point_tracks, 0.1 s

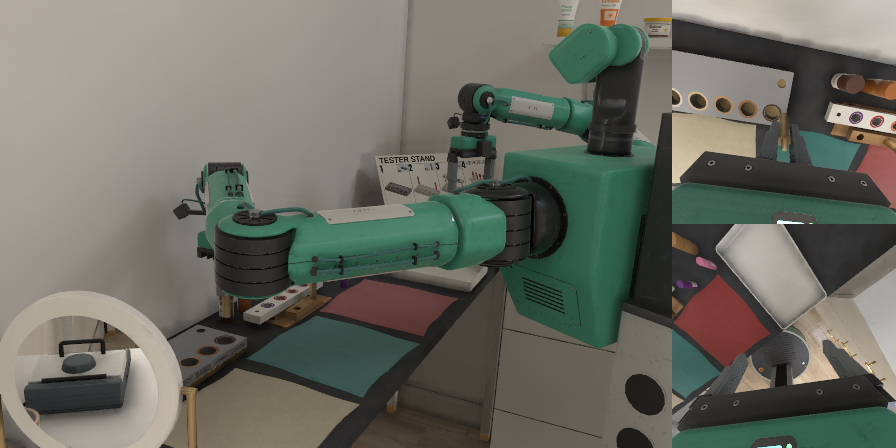R 327 -94 1547, -3 97 26, 83 -12 55, 110. L -211 123 1217, -3 96 26, 46 -22 86, 15. Base. Camera 567, 3 -97 -26
0: (473.1, 135.2, 1.516)
1: (449.5, 186.9, 1.511)
2: (487.4, 182.1, 1.583)
10: (224.4, 226.8, 1.186)
11: (230.7, 284.3, 1.233)
12: (219.6, 289.9, 1.202)
base: (0.000, 0.000, 0.000)

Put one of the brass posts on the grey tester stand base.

0: (473.3, 135.2, 1.516)
1: (449.6, 186.8, 1.511)
2: (487.5, 182.1, 1.583)
10: (203.3, 232.3, 1.148)
11: (207.8, 292.7, 1.188)
12: (201.0, 296.1, 1.171)
